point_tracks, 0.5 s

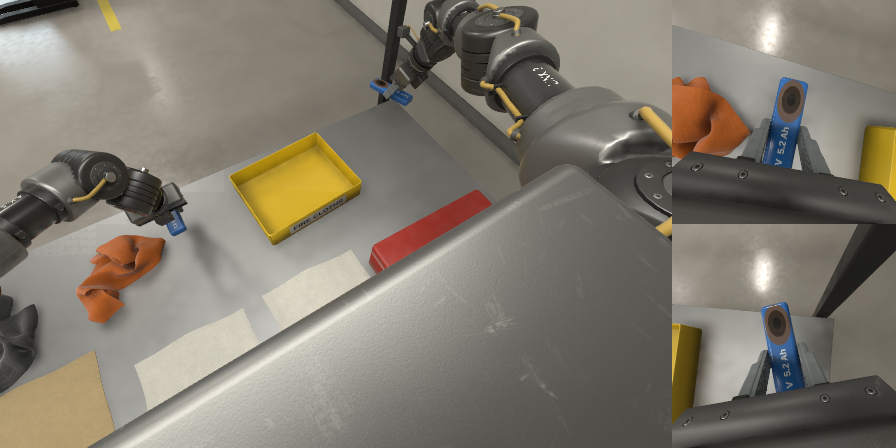R 167 -394 899, -35 16 92, 66 -66 36, 38. L -416 -29 764, -22 14 96, 84 -48 26, 38. Base. Head -31 61. Camera 731, 0 -48 -88
0: (415.9, 62.9, 0.788)
1: (385.8, 94.1, 0.889)
2: (397.3, 84.2, 0.910)
10: (151.2, 201.0, 0.648)
11: (179.6, 205.9, 0.772)
12: (157.0, 216.7, 0.756)
base: (0.000, 0.000, 0.000)
head: (-0.543, 1.065)

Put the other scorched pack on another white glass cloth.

0: (414.9, 61.6, 0.791)
1: (385.6, 92.5, 0.893)
2: (396.1, 83.5, 0.912)
10: (150.7, 199.8, 0.649)
11: (178.3, 205.4, 0.772)
12: (157.6, 215.3, 0.758)
base: (-0.057, 0.000, -0.002)
